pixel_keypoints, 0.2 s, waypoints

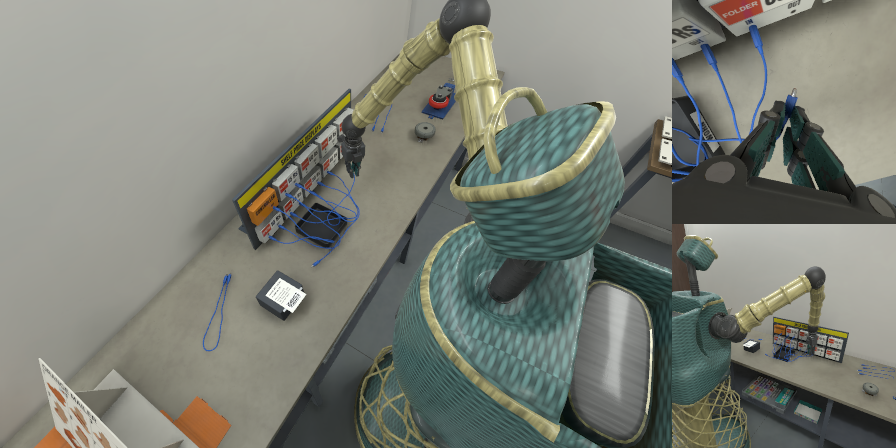R 69 -221 1394, 3 55 84, 92 -33 19, 11. Base. Camera 1912, -4 -59 -81

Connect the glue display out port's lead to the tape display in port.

R515379488513414488516411489 B500500500
